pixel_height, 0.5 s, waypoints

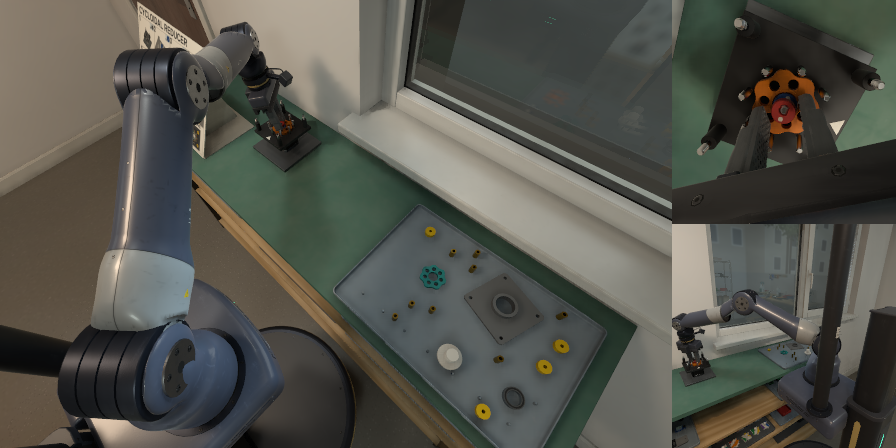R -202 595 699, 18 98 -2, -9 -1 -100, 28. Base. Camera 691, -6 86 51, 100 7 0

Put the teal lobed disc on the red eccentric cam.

R278115120500500500537 B500500500
